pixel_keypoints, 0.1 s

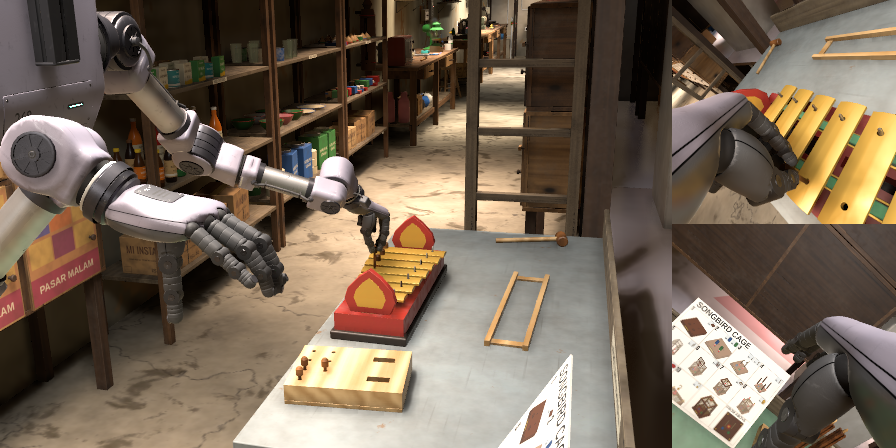R -113 72 782, 37 91 16, 91 -32 -26, 96, tips 15 -12 123, 26 105 124, 5 106 125, -16 106 122, -40 102 103. L 96 55 1868, 4 95 31, -73 24 -64, 5, tips 15 -35 124, 21 -53 125, 5 -57 125, -12 -43 56, -28 -40 51. Base. Camera 728, -3 -96 -29

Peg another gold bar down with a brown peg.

R340442500 L537463501536536502541533499t501489496i500504499m500508497r500500500l500501500 B500500500
